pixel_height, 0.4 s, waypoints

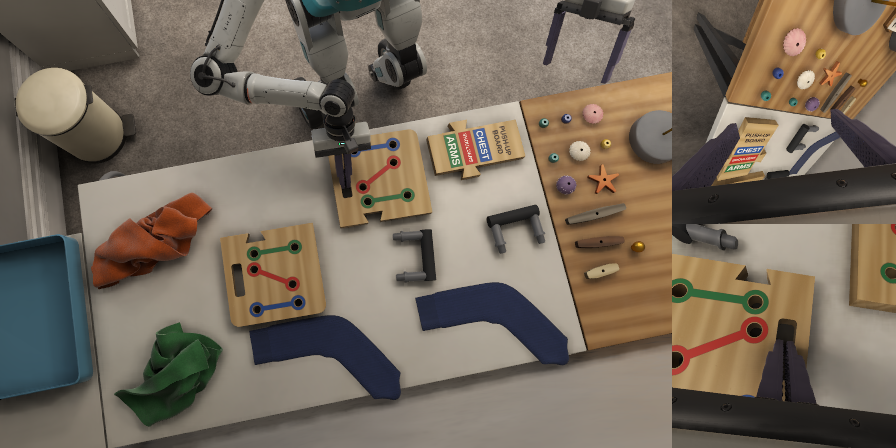R 18 1262 325, 7 88 -48, -99 -1 -16, 4. L 550 1121 559, -2 77 -64, 73 -43 -53, 128. Base. Camera 1282, 0 99 17, 100 0 0

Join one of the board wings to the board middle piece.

R345184080500500499526 L567075153499545478494 B500500500
